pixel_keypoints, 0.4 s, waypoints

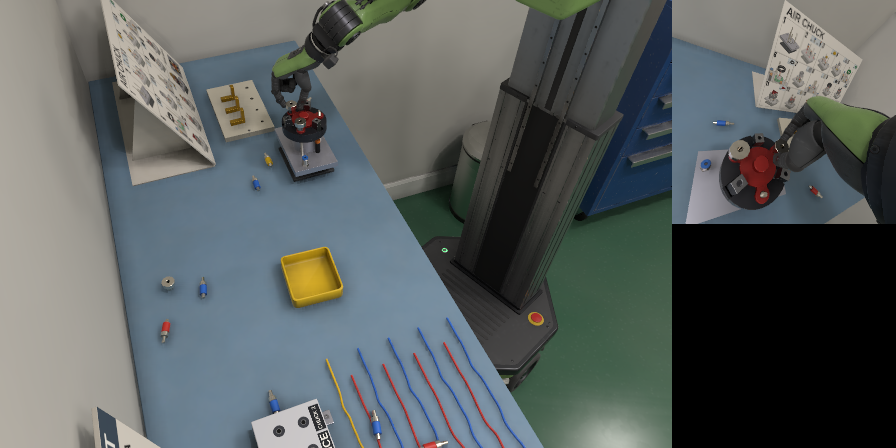R -98 -266 1262, -1 67 74, -98 -16 13, 10, tips 15 30 125, 16 64 125, 6 45 69, -10 42 62. Base. Camera 927, 1 -66 -76

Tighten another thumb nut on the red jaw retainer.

R452247499463320499447317500t495497500i504505500m500500499r500500500 B500500500
